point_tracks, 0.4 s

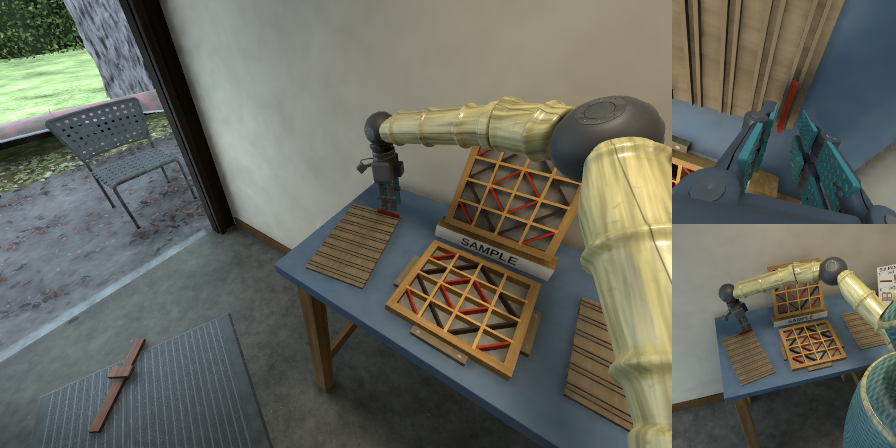R 169 -70 918, 22 81 55, 46 -58 67, 26. Base. Camera 608, -4 -77 -64
0: (384.6, 165.2, 0.852)
1: (386.9, 204.4, 0.903)
2: (391.8, 196.6, 0.934)
base: (0.000, 0.000, 0.000)

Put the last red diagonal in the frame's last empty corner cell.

0: (385.2, 165.1, 0.851)
1: (387.4, 204.3, 0.902)
2: (392.3, 196.5, 0.933)
